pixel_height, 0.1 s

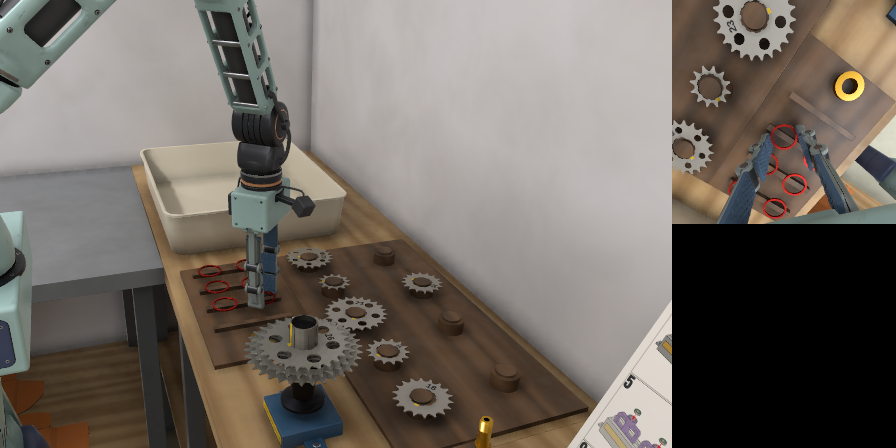R -102 537 940, 0 100 0, -31 0 -95, 41. Base. Camera 574, 1 41 91, 100 -3 0

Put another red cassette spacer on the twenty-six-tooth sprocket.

R262280051500499499492 B500500500
